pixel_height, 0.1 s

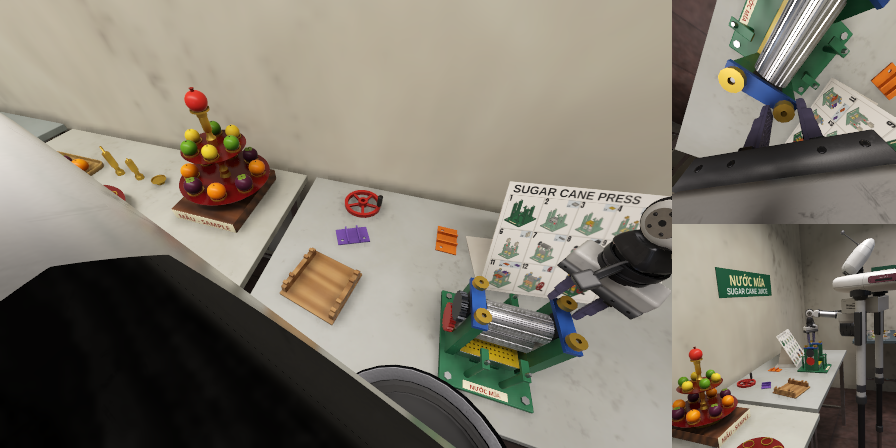R 431 456 205, 1 100 1, -51 0 86, 34. Base. Head 34 49. Camera 662, 0 75 66, 100 0 0

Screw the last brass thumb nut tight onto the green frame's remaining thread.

R567302207500452500466 B500500500
